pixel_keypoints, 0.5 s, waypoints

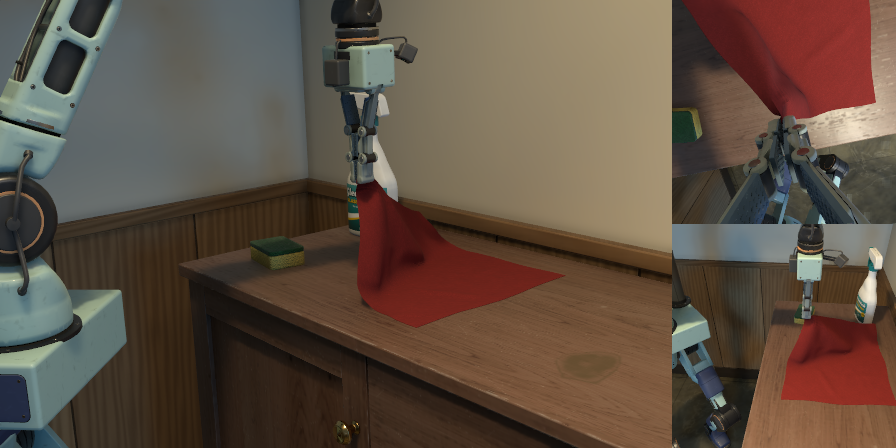R 38 -81 1348, 4 97 24, 63 16 -76, 2. Camera 429, -5 -97 -24

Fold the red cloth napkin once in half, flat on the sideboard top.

R545364426541490429554494425
